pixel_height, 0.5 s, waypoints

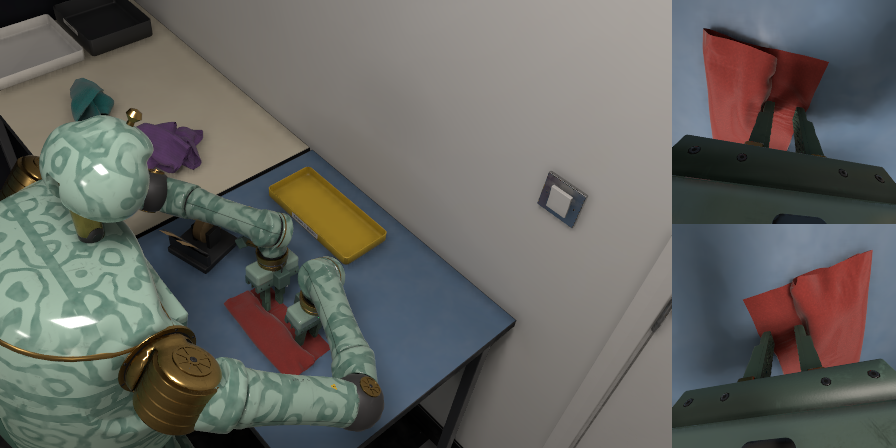R 4 1267 847, -12 99 2, -77 -8 -63, 28. L -75 1267 936, 1 99 -14, 77 9 64, 25. Base. Camera 1282, 4 73 68, 100 -5 0

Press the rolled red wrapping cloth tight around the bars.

R304336012499500500513 L271301012500500501510 B500500500
